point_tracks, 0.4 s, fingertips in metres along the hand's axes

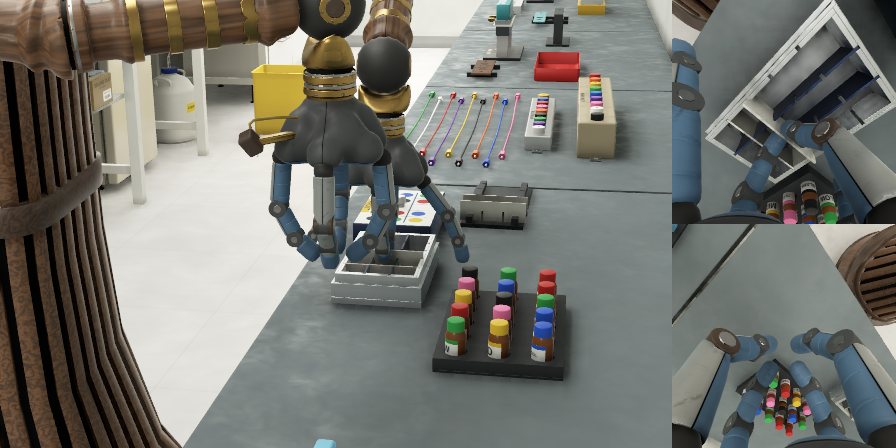R -3 27 1315, 2 95 31, 14 -31 94, 29, tips 0 -24 179, 24 0 179, 0 24 178, -24 0 178. L 76 40 1704, 2 96 28, 21 -28 94, 0, tips 0 8 178, 126 0 173, 0 -8 178, -116 0 177. Camera 625, -2 -95 -31
0: (330.4, 146.5, 1.277)
1: (329.4, 252.8, 1.292)
2: (335.4, 239.0, 1.338)
3 thumb: (0.000, -0.024, 0.179)
4 index: (0.024, 0.000, 0.179)
5 middle: (0.000, 0.024, 0.178)
6 ring: (-0.024, 0.000, 0.178)
10: (384.1, 172.7, 1.671)
11: (385.9, 247.4, 1.714)
12: (383.8, 251.4, 1.695)
13 thumb: (0.000, 0.008, 0.178)
14 index: (0.126, 0.000, 0.173)
15 middle: (0.000, -0.008, 0.178)
16 ring: (-0.116, 0.000, 0.177)

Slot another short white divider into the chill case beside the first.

0: (330.4, 146.5, 1.277)
1: (329.5, 252.7, 1.292)
2: (335.5, 239.1, 1.337)
5 middle: (0.000, 0.024, 0.179)
6 ring: (-0.024, 0.000, 0.179)
10: (384.6, 181.2, 1.675)
11: (386.1, 255.5, 1.718)
12: (384.0, 259.5, 1.699)
13 thumb: (0.000, -0.014, 0.162)
14 index: (0.130, 0.000, 0.170)
15 middle: (0.000, 0.022, 0.154)
16 ring: (-0.115, 0.000, 0.177)
